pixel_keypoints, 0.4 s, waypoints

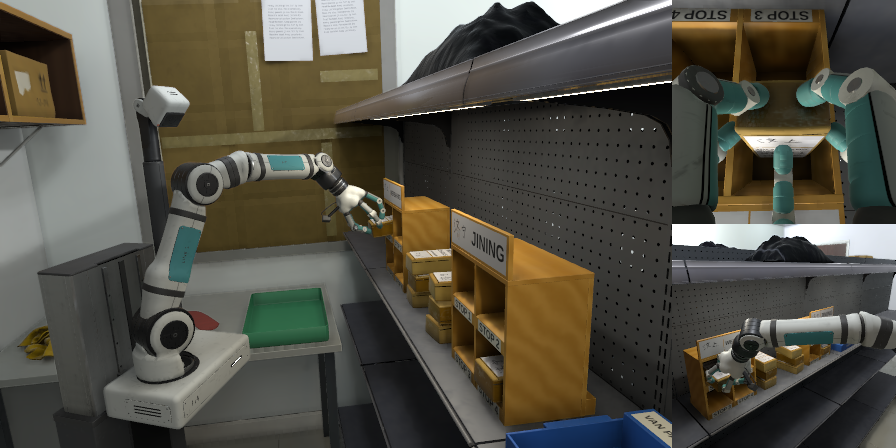R 119 -1 1441, 68 69 24, 50 -68 53, 57, tips 0 -33 144, 30 -12 144, 29 33 147, -20 26 144, -40 -18 147. Base. Camera 479, -6 -98 -21

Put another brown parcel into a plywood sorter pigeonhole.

R512459501530512499543485502t500498500i501500500m501502500r500501500l499500500 B500500500
